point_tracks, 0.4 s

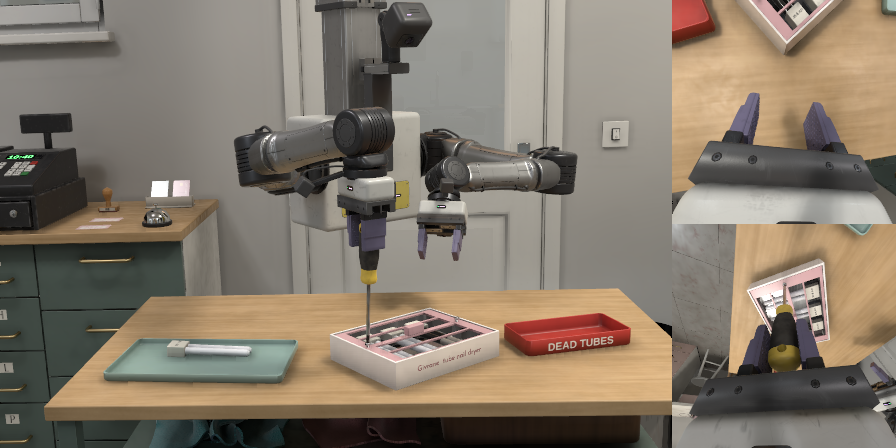R 49 26 1266, 3 98 20, -47 -16 87, 31. L 206 54 1594, -16 87 -46, -96 -3 28, 56. Base. Camera 496, -3 -98 -19
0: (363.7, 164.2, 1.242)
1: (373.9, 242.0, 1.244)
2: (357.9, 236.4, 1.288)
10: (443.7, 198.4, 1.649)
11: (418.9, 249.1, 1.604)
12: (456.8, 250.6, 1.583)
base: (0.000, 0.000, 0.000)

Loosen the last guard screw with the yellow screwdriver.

0: (363.7, 166.0, 1.245)
1: (378.2, 241.1, 1.263)
2: (352.9, 240.4, 1.274)
10: (443.7, 198.5, 1.649)
11: (418.9, 249.2, 1.605)
12: (456.8, 250.7, 1.583)
